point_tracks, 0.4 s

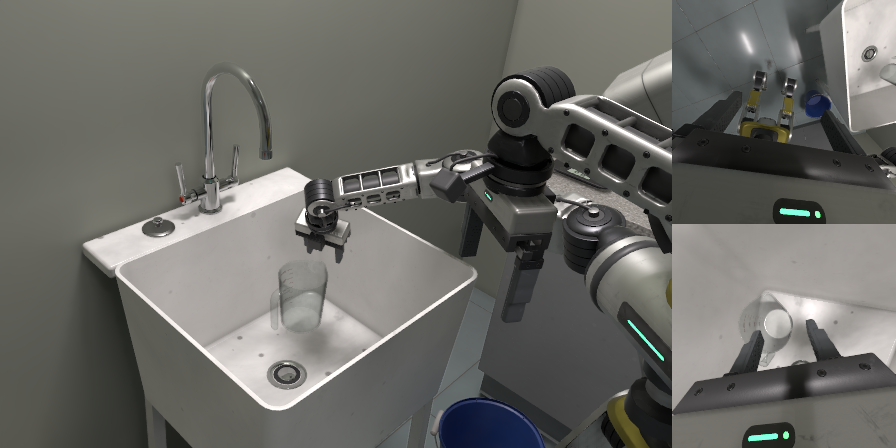R -26 64 1440, 3 56 83, 92 30 -24, 60. L 174 60 716, -7 84 53, -21 -53 82, 110. Camera 1604, 7 -85 -53
0: (321.3, 221.6, 1.341)
1: (307.7, 245.8, 1.449)
2: (339.9, 256.9, 1.430)
10: (511.7, 182.5, 0.653)
11: (466.3, 243.5, 0.769)
12: (514.0, 313.0, 0.663)

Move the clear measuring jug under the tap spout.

0: (320.7, 226.2, 1.347)
1: (307.2, 250.0, 1.455)
2: (339.3, 261.1, 1.436)
10: (509.2, 192.1, 0.659)
11: (464.6, 251.3, 0.775)
12: (511.6, 321.3, 0.669)
